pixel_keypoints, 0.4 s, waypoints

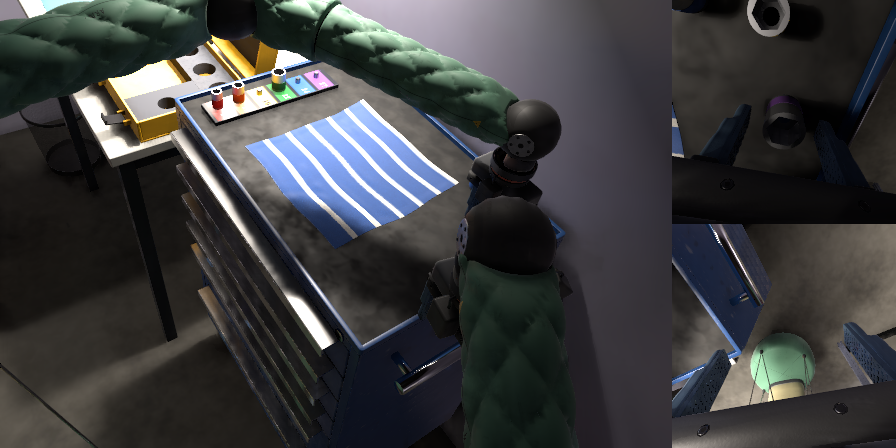R 138 155 669, -9 66 75, 35 72 -59, 110. L 259 1 952, -9 66 75, 55 66 -51, 62. Base. Camera 1688, 9 -66 -75

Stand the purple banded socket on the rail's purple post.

R640605499 L668433509662530508631483508
